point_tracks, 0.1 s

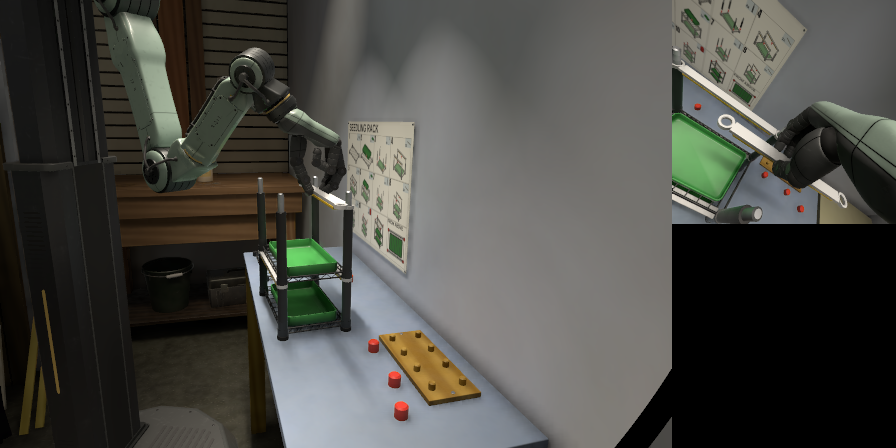R -40 -78 910, 2 97 22, 95 -9 29, 13, tips 20 41 148, 31 72 150, 9 73 150, -13 51 67. Base. Camera 476, 2 -97 -23
0: (314.0, 128.2, 0.883)
1: (308.4, 186.7, 0.905)
2: (323.3, 185.7, 0.915)
3: (0.020, 0.041, 0.148)
4: (0.031, 0.072, 0.150)
5: (0.009, 0.073, 0.150)
6: (-0.013, 0.051, 0.067)
base: (0.000, 0.000, 0.000)

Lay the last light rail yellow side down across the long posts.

0: (311.9, 118.0, 0.922)
1: (309.3, 174.2, 0.946)
2: (318.0, 173.7, 0.952)
3: (0.023, 0.066, 0.138)
4: (0.029, 0.059, 0.145)
5: (0.007, 0.060, 0.143)
